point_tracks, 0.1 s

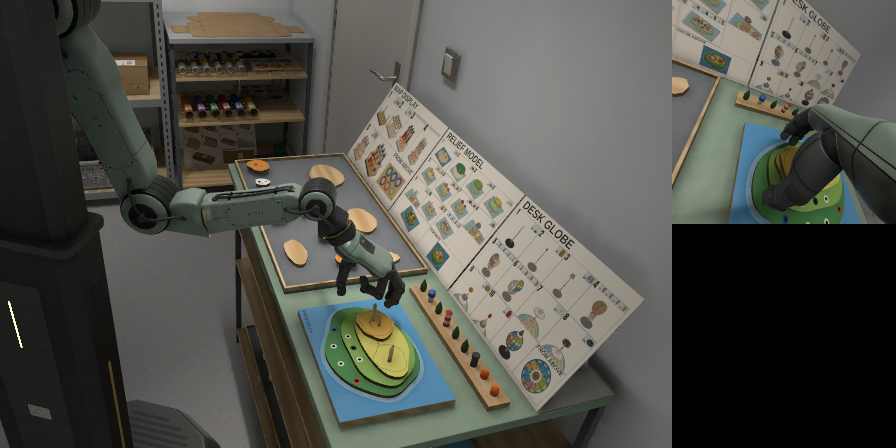R 65 153 1287, -11 83 55, 98 17 -7, 85, tips 20 4 149, 31 108 150, 8 108 150, -13 48 79. Base. Camera 904, 8 -84 -54
0: (372.2, 248.3, 1.222)
1: (341.0, 288.2, 1.291)
2: (388.2, 296.7, 1.284)
3: (0.020, 0.004, 0.149)
4: (0.031, 0.108, 0.150)
5: (0.008, 0.108, 0.150)
6: (-0.013, 0.048, 0.079)
base: (0.000, 0.000, 0.000)

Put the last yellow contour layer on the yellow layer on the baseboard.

0: (364.1, 236.0, 1.261)
1: (332.8, 276.3, 1.324)
2: (378.6, 281.4, 1.330)
4: (0.031, 0.109, 0.150)
